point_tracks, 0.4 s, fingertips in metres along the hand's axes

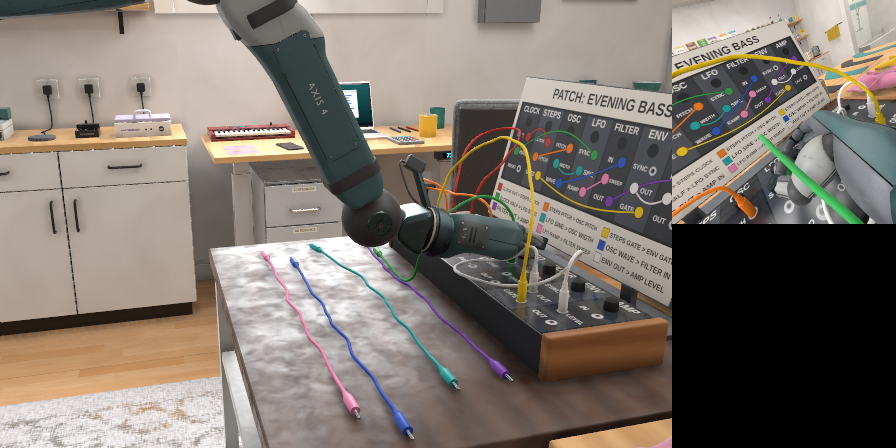R 254 26 943, 56 15 82, 80 16 -58, 7, tips 17 31 106, 18 63 107, 6 44 77. Camera 1188, -1 -96 -28
0: (482.8, 229.1, 0.845)
1: (505.6, 239.6, 0.950)
2: (524.1, 243.0, 0.935)
3 thumb: (0.017, 0.031, 0.106)
4 index: (0.018, 0.063, 0.107)
5 middle: (0.006, 0.044, 0.077)

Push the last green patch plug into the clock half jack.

0: (469.4, 188.7, 0.802)
1: (479.2, 216.3, 0.917)
2: (525.7, 221.3, 0.879)
3 thumb: (0.018, 0.004, 0.125)
4 index: (0.015, 0.087, 0.125)
5 middle: (0.006, 0.043, 0.075)
